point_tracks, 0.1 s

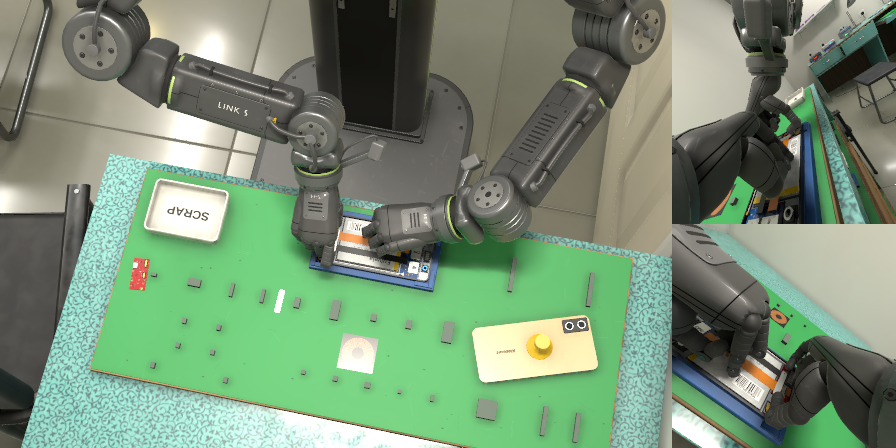R -2 24 1511, 16 36 92, -18 93 -33, 21, tips 13 16 91, 14 63 91, 5 36 62, -8 34 56, -18 33 50. L 59 9 1507, -36 25 90, 93 2 36, 0, tips 17 -37 67, 14 -42 105, 5 -36 63, -8 -34 55, -19 -33 50. Base. Camera 1462, -3 -33 -94
0: (318.8, 208.6, 1.401)
1: (336.3, 226.5, 1.518)
2: (331.1, 253.3, 1.504)
3: (0.013, 0.016, 0.091)
4: (0.014, 0.063, 0.091)
5: (0.005, 0.036, 0.062)
6: (-0.008, 0.034, 0.056)
7: (-0.018, 0.033, 0.050)
10: (412.2, 207.4, 1.399)
11: (383.0, 229.8, 1.510)
12: (370.1, 229.5, 1.503)
13: (0.017, -0.037, 0.067)
14: (0.014, -0.042, 0.105)
15: (0.005, -0.036, 0.063)
16: (-0.008, -0.034, 0.055)
17: (-0.019, -0.033, 0.050)
base: (0.000, 0.000, 0.000)

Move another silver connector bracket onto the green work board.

0: (318.9, 210.3, 1.405)
1: (336.4, 227.9, 1.522)
2: (331.2, 254.7, 1.509)
4: (0.013, 0.063, 0.092)
10: (410.3, 208.8, 1.404)
11: (381.7, 230.8, 1.516)
12: (368.8, 230.6, 1.509)
13: (0.018, -0.037, 0.067)
14: (0.012, -0.051, 0.106)
17: (-0.019, -0.032, 0.051)
